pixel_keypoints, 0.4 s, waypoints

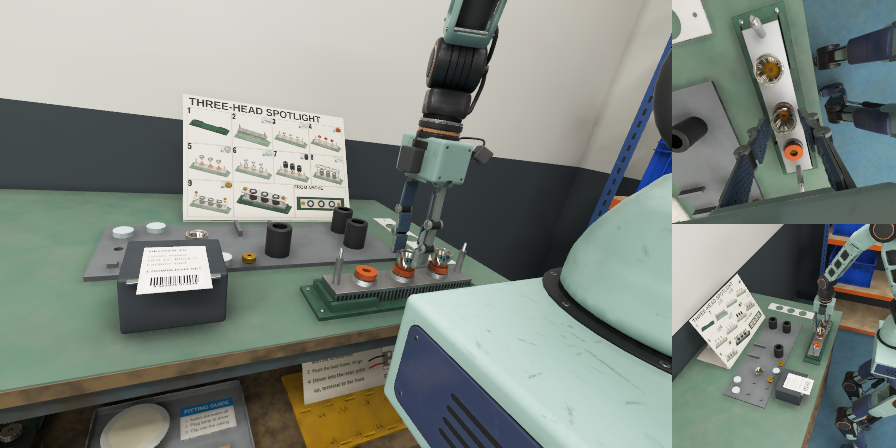R 124 40 556, -15 93 33, 42 36 -83, 47. Base. Camera 291, 15 -93 -33

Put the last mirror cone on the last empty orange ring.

R573387484 B500500500
